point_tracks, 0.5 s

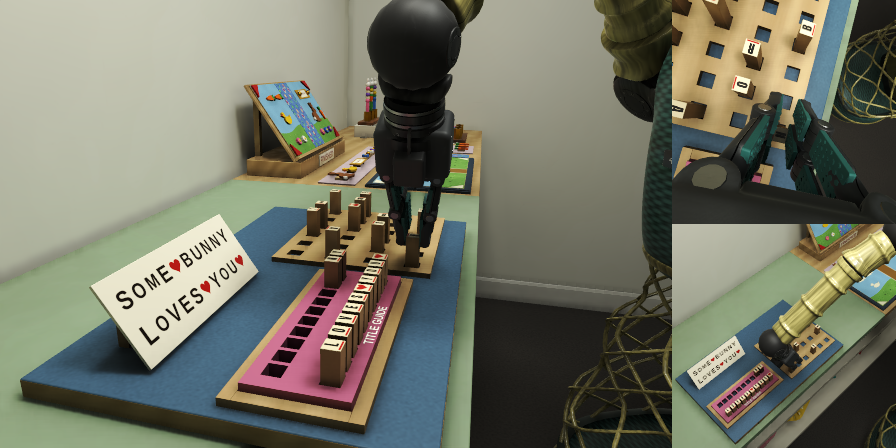R 99 -1 642, 11 74 66, 96 9 -26, 15. Camera 1036, 1 -95 -30
0: (413.4, 140.5, 0.563)
1: (400.2, 220.6, 0.647)
2: (428.4, 223.1, 0.638)

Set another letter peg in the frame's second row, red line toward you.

0: (418.2, 103.7, 0.542)
1: (396.1, 191.9, 0.624)
2: (419.4, 192.3, 0.623)
